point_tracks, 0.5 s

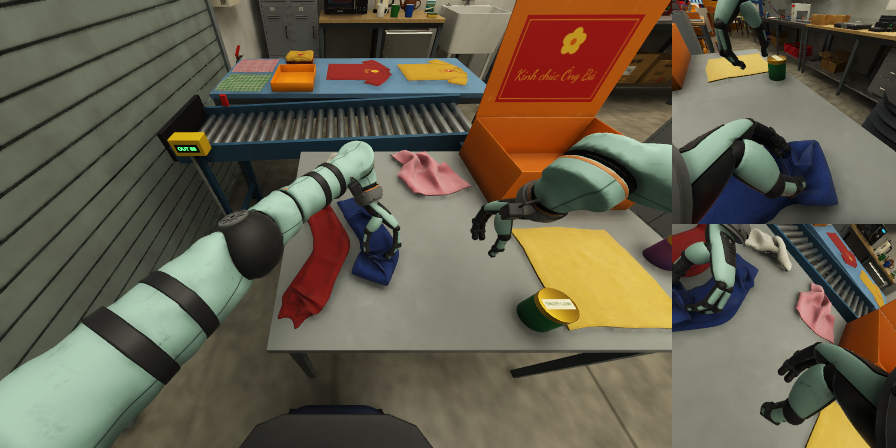R 293 37 443, 0 85 53, 1 -53 85, 40, tips 13 13 104, 18 66 105, 3 65 105. L 94 63 511, -25 95 17, -97 -24 -10, 36, tips 13 -15 105, 18 -63 105, 4 -64 105. Base. Head 0 36. Camera 475, 0 -64 -77
0: (509.6, 184.8, 0.379)
1: (493.1, 251.7, 0.417)
2: (476.3, 233.2, 0.468)
3: (0.013, 0.013, 0.104)
4: (0.018, 0.066, 0.105)
5: (0.003, 0.065, 0.105)
10: (391.9, 199.6, 0.490)
11: (364.6, 248.2, 0.508)
12: (387.8, 253.7, 0.514)
13: (0.013, -0.015, 0.105)
14: (0.018, -0.063, 0.105)
15: (0.004, -0.064, 0.105)
base: (0.000, 0.000, 0.000)
head: (0.001, 0.621)

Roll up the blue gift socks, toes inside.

0: (509.7, 184.9, 0.378)
1: (493.4, 251.8, 0.417)
2: (476.3, 233.2, 0.468)
4: (0.017, 0.066, 0.105)
5: (0.003, 0.066, 0.105)
10: (391.6, 191.8, 0.475)
11: (364.3, 241.6, 0.502)
12: (388.0, 246.4, 0.508)
13: (0.013, -0.015, 0.104)
14: (0.018, -0.064, 0.105)
15: (0.003, -0.064, 0.105)
